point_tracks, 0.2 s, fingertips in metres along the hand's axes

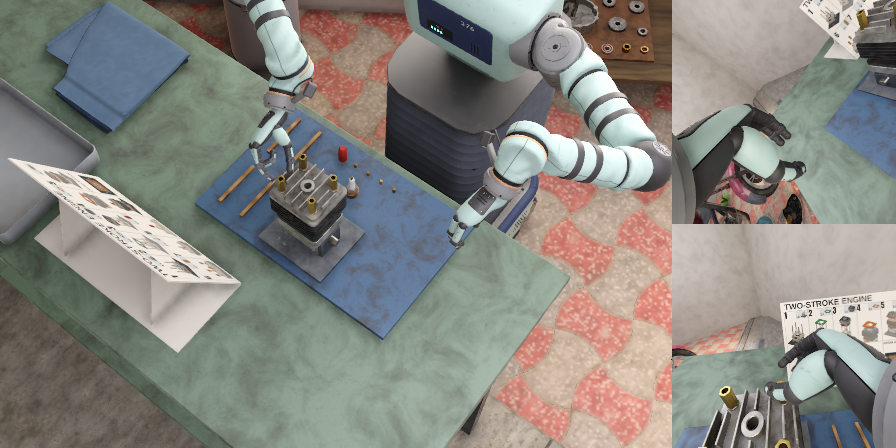R -105 -97 1714, 36 90 23, -89 41 -21, 14, tips 13 21 104, 13 58 105, 5 37 62. L 232 12 1627, 2 49 87, 74 -59 31, 34, tips 13 -16 104, 17 -63 105, 4 -63 105. Base. Camera 1719, -2 -48 -87
0: (254.2, 111.1, 1.686)
1: (287.1, 167.4, 1.717)
2: (270.7, 174.7, 1.710)
3 thumb: (0.013, 0.021, 0.104)
4 index: (0.013, 0.058, 0.105)
5 middle: (0.005, 0.037, 0.062)
10: (473.5, 195.0, 1.522)
11: (476.5, 220.9, 1.635)
12: (455.1, 239.1, 1.618)
13 thumb: (0.013, -0.016, 0.104)
14 index: (0.017, -0.063, 0.105)
15 middle: (0.004, -0.063, 0.105)
base: (0.000, 0.000, 0.000)

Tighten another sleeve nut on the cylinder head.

0: (247.9, 117.2, 1.690)
1: (286.7, 168.6, 1.726)
2: (271.8, 177.9, 1.717)
3 thumb: (0.013, 0.020, 0.104)
4 index: (0.012, 0.058, 0.105)
5 middle: (0.005, 0.037, 0.061)
10: (473.5, 194.9, 1.522)
11: (476.5, 220.9, 1.635)
12: (455.1, 239.0, 1.618)
15 middle: (0.004, -0.062, 0.105)
base: (0.000, 0.000, -0.001)
